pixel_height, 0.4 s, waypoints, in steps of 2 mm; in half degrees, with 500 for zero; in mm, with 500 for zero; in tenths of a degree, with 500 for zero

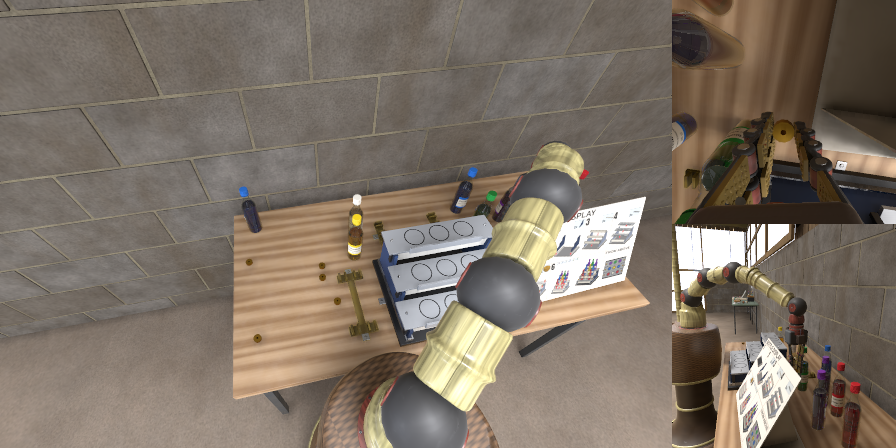R 626 829 704, 1 100 1, 41 0 -91, 22. Base. Camera 1720, 0 77 63, 100 0 0

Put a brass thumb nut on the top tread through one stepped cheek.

R509214463499421500490 B500500500
